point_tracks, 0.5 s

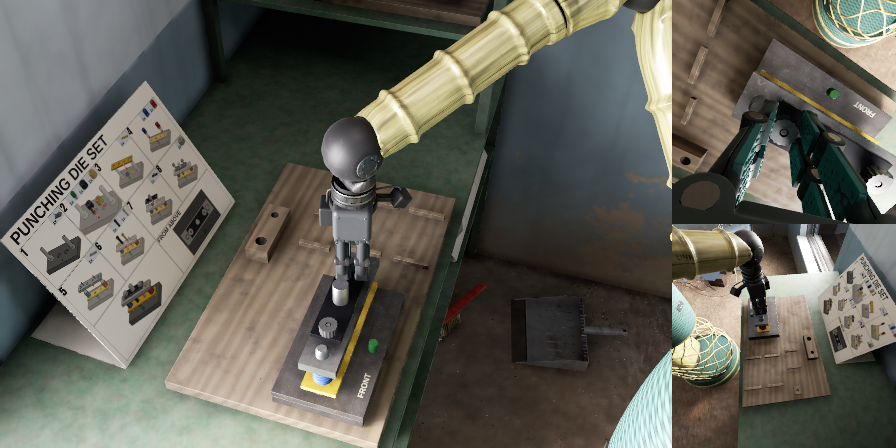R 26 59 1186, 1 69 72, -7 72 -69, 24. Camera 1080, -1 -69 -72
0: (352.4, 206.5, 1.099)
1: (352.6, 250.3, 1.201)
2: (351.2, 271.6, 1.171)

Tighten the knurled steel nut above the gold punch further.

0: (351.9, 207.3, 1.099)
1: (361.6, 257.9, 1.190)
2: (342.2, 264.6, 1.181)
